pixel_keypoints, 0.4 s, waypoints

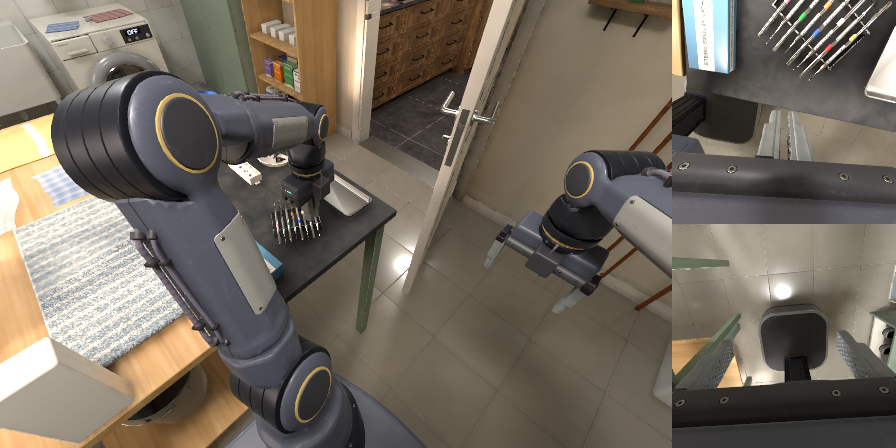R 318 98 523, 0 66 75, 69 54 -48, 110. L -55 -23 693, 0 67 74, 62 -59 52, 6. Camera 1514, 0 -66 -75

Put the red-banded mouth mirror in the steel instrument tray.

R724518499650551500725623500 L472433578481487564469493572
